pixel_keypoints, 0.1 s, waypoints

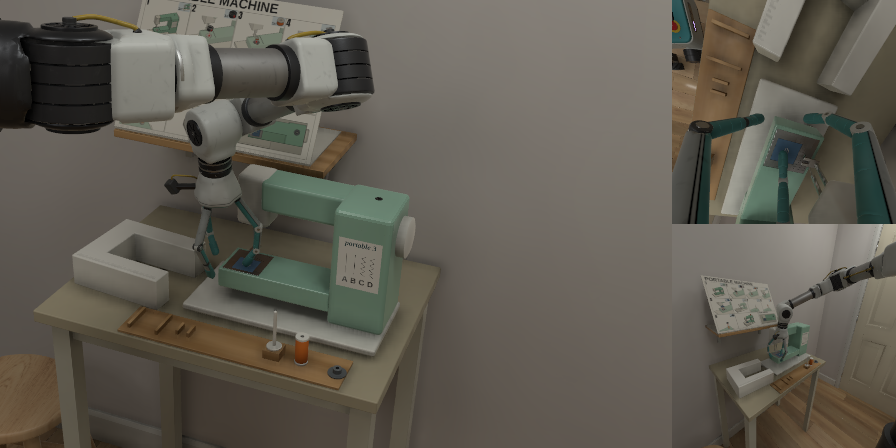R -214 71 1680, 0 82 57, 49 -50 72, 68, tips 0 -41 199, 35 20 199, -35 19 199. Base. Camera 1757, 6 -88 -47

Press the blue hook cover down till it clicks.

R383474497375569498399536496t500500500i500500500m501500503 B500500500
